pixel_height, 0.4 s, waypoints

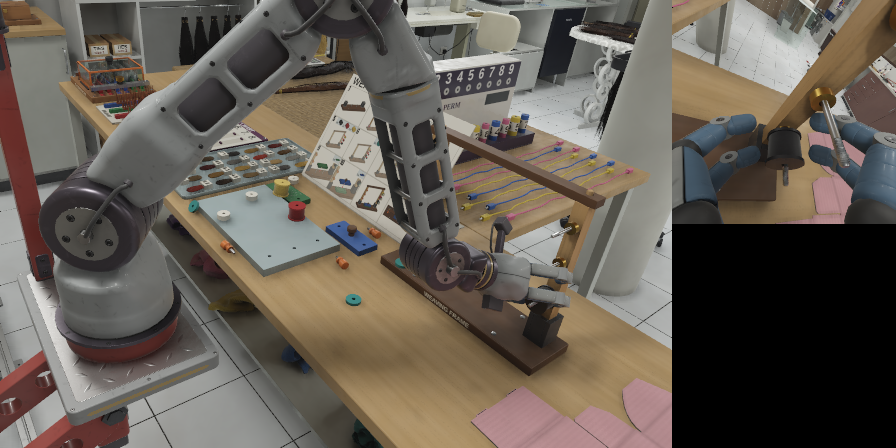R 384 518 712, 85 42 33, 51 -50 -70, 49, tips 19 -33 132, 18 32 132, -18 33 132, -18 -33 132. Base. Camera 648, 4 51 86, 100 -8 0

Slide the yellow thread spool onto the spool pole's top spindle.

R525298130500500501501t500500500i500501500m500500500r500500500 B500500500
